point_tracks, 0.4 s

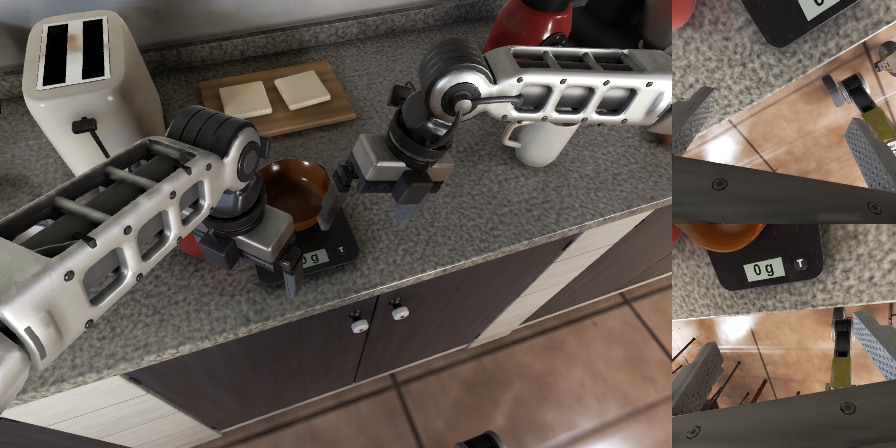R 40 -9 533, -35 61 71, 88 -4 47, 110. L -106 54 508, -2 55 83, 90 38 -22, 110. Camera 593, 3 -55 -83
0: (409.0, 148.7, 0.447)
1: (321.3, 217.7, 0.502)
2: (404.8, 214.2, 0.563)
10: (233.3, 210.7, 0.408)
11: (296.3, 287.0, 0.493)
12: (208.2, 245.6, 0.522)

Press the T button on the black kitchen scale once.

done
